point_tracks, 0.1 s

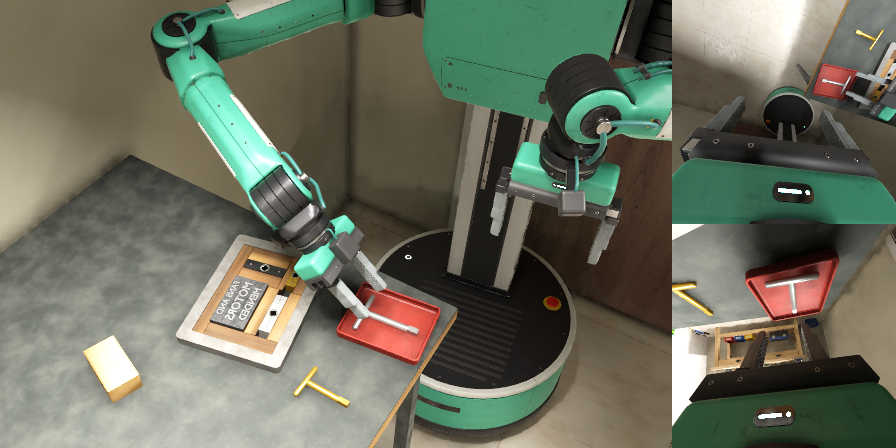R 51 112 1074, 63 72 28, 46 -64 62, 50. L 260 17 866, 1 70 71, -91 -29 29, 110. Camera 929, -1 -70 -71
0: (318.4, 240.0, 1.040)
1: (358.0, 312.3, 1.052)
2: (377.6, 280.2, 1.096)
10: (566.5, 163.0, 0.781)
11: (493.1, 221.7, 0.885)
12: (597.9, 252.3, 0.848)

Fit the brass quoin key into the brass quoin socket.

0: (294.6, 253.4, 1.004)
1: (332.3, 330.6, 1.016)
2: (356.4, 294.7, 1.062)
10: (566.3, 163.7, 0.781)
11: (492.8, 222.4, 0.885)
12: (597.6, 253.0, 0.847)
